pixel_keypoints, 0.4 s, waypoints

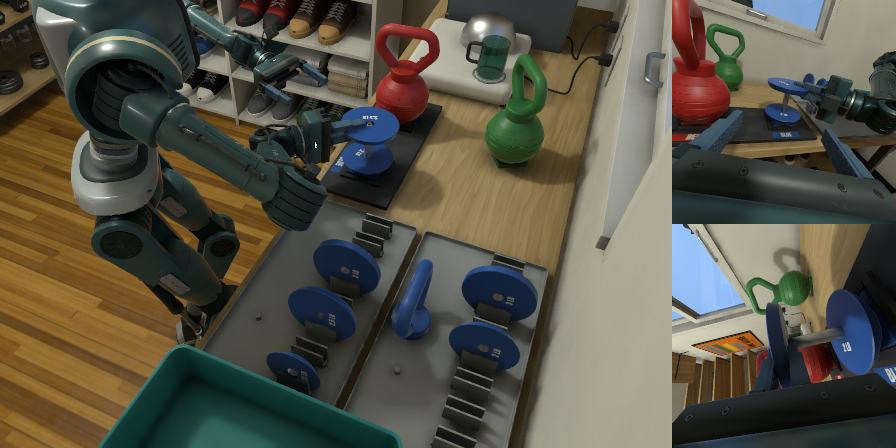R 49 -206 1210, 93 -24 27, -3 69 73, 14. L -74 -317 1323, 73 56 -38, -67 54 -50, 110. Base. Camera 1712, 0 -69 -72

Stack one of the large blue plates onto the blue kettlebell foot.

R470401529521379532520389523 L433265500 B500500500
